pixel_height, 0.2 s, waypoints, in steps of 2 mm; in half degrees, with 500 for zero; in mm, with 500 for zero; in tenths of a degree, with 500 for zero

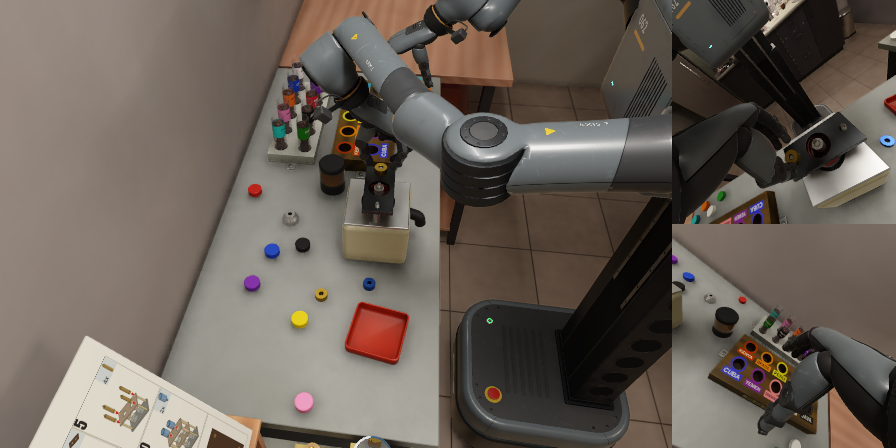R 136 646 968, -1 100 0, -99 0 17, 96, tips 17 -13 122, 29 106 123, 6 107 125, -18 107 121. L 75 651 712, -1 100 -1, -100 0 10, 30, tips 17 -23 123, 26 -70 124, 6 -70 124, -13 -40 67. Base. Camera 1642, -2 76 65, 100 2 0

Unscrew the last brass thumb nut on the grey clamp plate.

R401079498 L381163490500500500501t500500500i500499500m500500500r500500500 B500500500
